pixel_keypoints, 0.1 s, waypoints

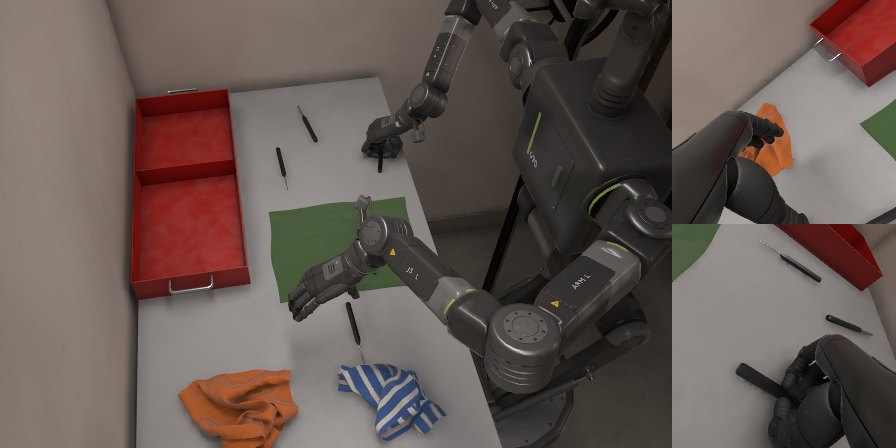R 117 -175 1712, 0 62 78, -99 -9 6, 1, tips 18 34 106, 19 57 108, 7 43 67, -9 40 59, -21 39 54. L -21 145 1246, 0 62 79, 98 -15 11, 96, tips 15 12 123, 21 -106 124, 4 -106 125, -13 -107 122, -28 -104 102. Base. Camera 1234, 0 -62 -79

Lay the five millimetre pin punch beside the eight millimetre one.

R546346496546397496541397496t500503498i500496499m500500500r499501498l500500499 L488558500518603500459617500 B501500500
